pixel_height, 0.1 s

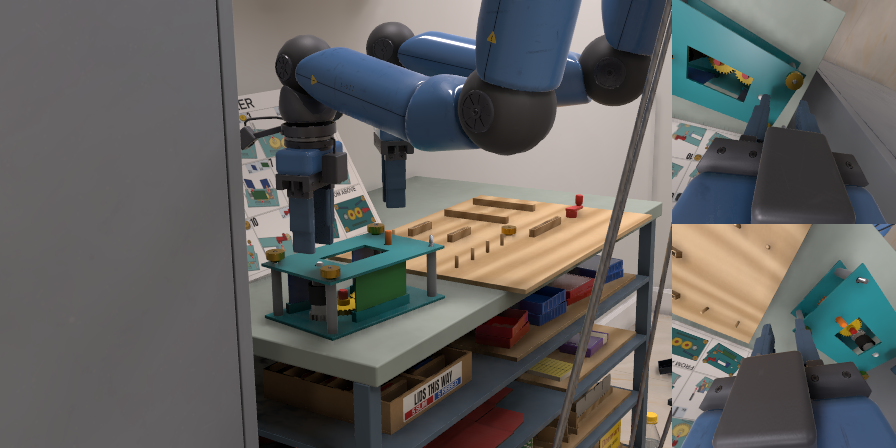R 77 323 1445, -1 100 0, 7 0 -100, 32. L -41 325 1219, 0 100 0, -46 0 -89, 39. Base. Camera 451, -1 24 97, 100 4 0

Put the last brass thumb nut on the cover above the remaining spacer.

R411198117501482499500 L299234127500482500500 B500500500
